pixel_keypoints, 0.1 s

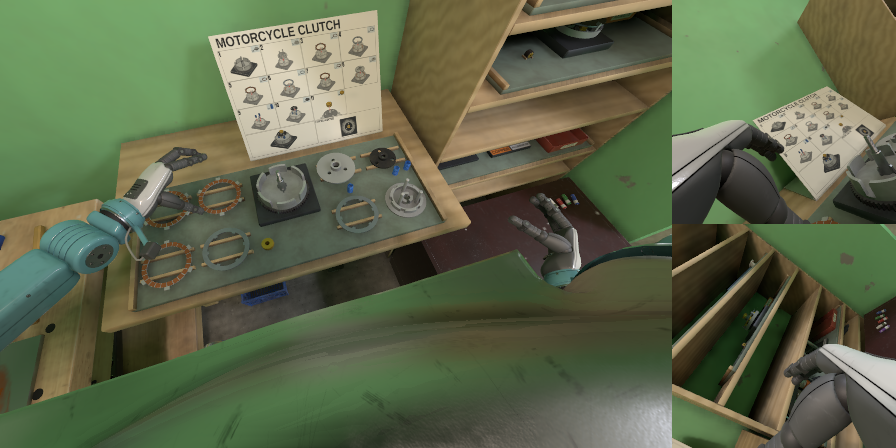R 398 -30 529, -57 -77 30, 79 -41 46, 96, tips 15 -12 123, 21 106 124, 4 106 125. L -297 -87 555, 39 -12 91, -11 98 17, 96, tips 15 12 123, 21 -106 124, 4 -106 125. Base. Camera 590, 0 -46 -89

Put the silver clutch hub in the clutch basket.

R738546499 L300439484346490489362415513 B500500500
